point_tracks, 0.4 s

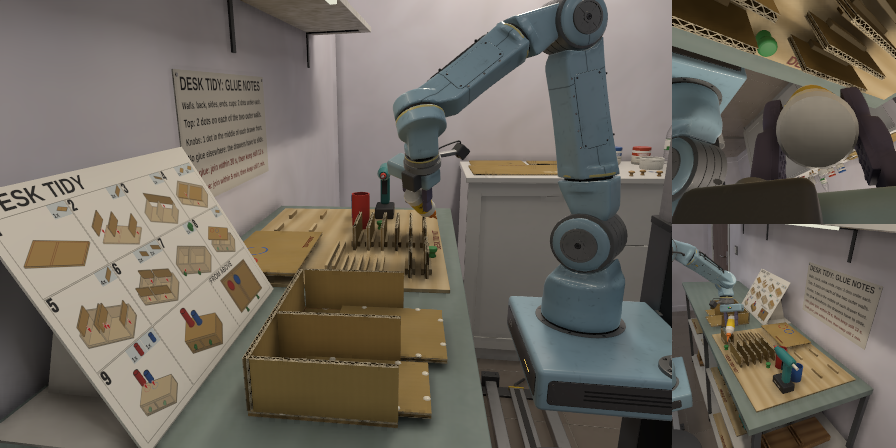R 178 -40 952, 17 77 62, -65 -39 66, 37. Base. Camera 1205, -3 -96 -26
0: (420.6, 151.5, 0.877)
1: (435.1, 208.3, 0.933)
2: (413.2, 198.1, 0.970)
base: (0.000, 0.000, 0.000)

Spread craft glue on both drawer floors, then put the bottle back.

0: (421.1, 156.3, 0.961)
1: (435.6, 201.0, 1.035)
2: (414.4, 193.7, 1.062)
